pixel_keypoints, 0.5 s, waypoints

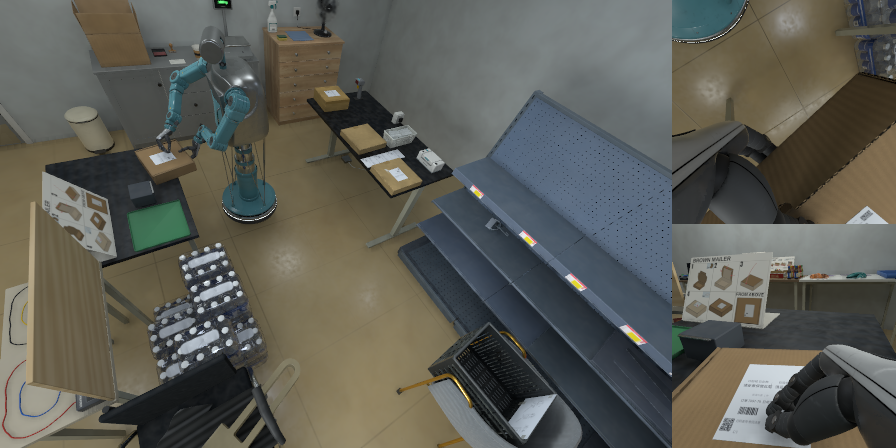R -1089 -471 1762, 23 94 26, -85 32 -42, 0, tips 15 41 125, 21 51 126, 4 48 124. L -1033 -459 1832, -72 49 -48, 14 -59 -80, 61, tips 15 -11 124, 21 -86 125, 4 -87 125. Base. Camera 2104, 16 -60 -78

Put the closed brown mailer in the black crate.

R325366493334394493330395493t500503499i500498499m500501500 L364387500345392504347402495t502466493i499525497m500510498
